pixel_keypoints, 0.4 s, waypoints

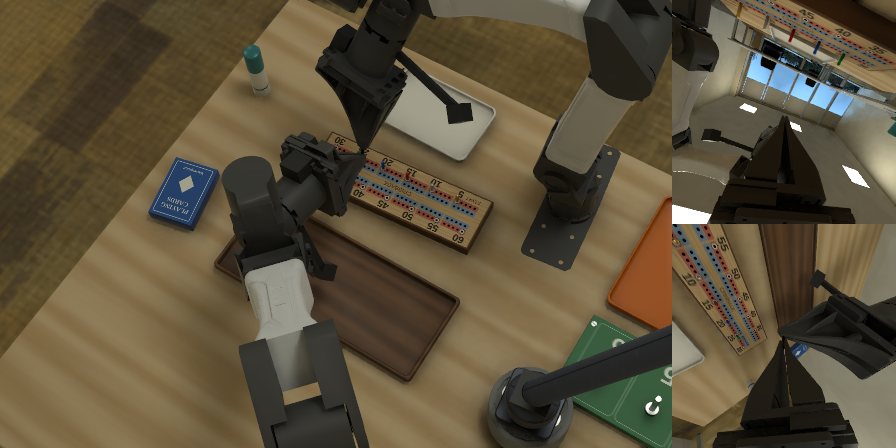R 38 -105 1308, -40 70 60, -44 43 -79, 3. L 29 -77 1321, 62 -65 44, -77 -39 50, 1. Camera 2055, -9 -44 -89

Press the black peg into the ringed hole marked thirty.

R571259500534367499527375502 L462500500511400502532415498
